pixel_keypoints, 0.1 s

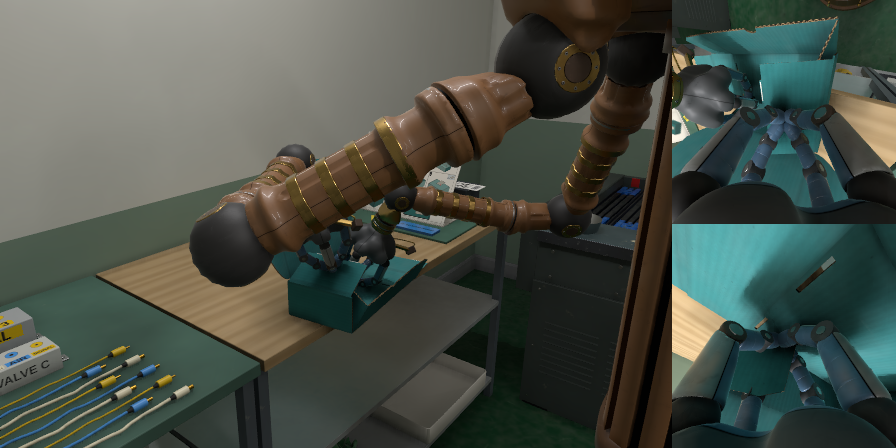R 38 149 1470, -42 77 48, -55 20 -81, 3, tips 0 -19 172, 11 -11 169, 0 4 174, -9 -5 178. L -13 89 1275, 24 74 63, 24 59 -77, 5, tips 0 13 178, 11 1 177, 0 -12 177, -12 0 177. Base. Camera 642, -1 -94 -33

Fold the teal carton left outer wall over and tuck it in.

R534540502515589498512591503t500515491i482511486m500467472r539505466 L482497505495559505493551501t500489494i484499490m500516491r516500490 B500500500
